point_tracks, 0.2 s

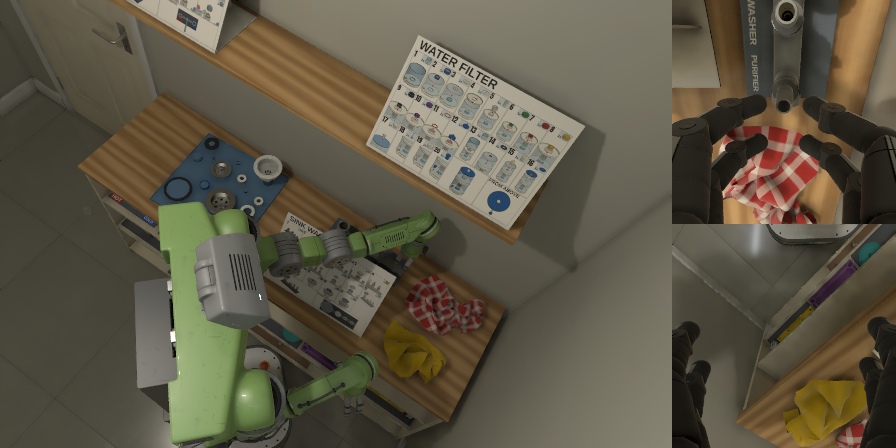R 34 494 1546, -12 46 88, -20 -88 43, 126, tips 18 -74 147, 18 74 147, -18 74 147, -18 -74 147. L 251 123 1833, -14 48 86, 54 -69 47, 27, tips 18 22 147, 18 -22 147, -18 -21 147, -18 21 147. Base. Camera 1775, 12 -46 -88
0: (352.1, 378.2, 1.441)
1: (351.4, 410.9, 1.514)
2: (341.3, 361.8, 1.578)
3: (0.018, -0.074, 0.147)
4: (0.018, 0.074, 0.147)
5: (-0.018, 0.074, 0.147)
6: (-0.018, -0.074, 0.147)
10: (413.8, 242.3, 1.729)
11: (408.0, 252.6, 1.844)
12: (401.6, 262.2, 1.822)
13: (0.018, 0.022, 0.147)
14: (0.018, -0.022, 0.147)
15: (-0.018, -0.021, 0.147)
16: (-0.018, 0.021, 0.147)
base: (0.000, 0.000, 0.000)

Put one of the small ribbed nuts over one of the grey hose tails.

0: (352.1, 378.2, 1.441)
1: (351.4, 411.0, 1.514)
2: (341.3, 361.9, 1.578)
10: (410.2, 238.1, 1.718)
11: (405.3, 246.8, 1.837)
12: (397.3, 260.5, 1.806)
13: (0.018, 0.031, 0.147)
14: (0.018, -0.031, 0.147)
15: (-0.018, -0.031, 0.147)
16: (-0.018, 0.031, 0.147)
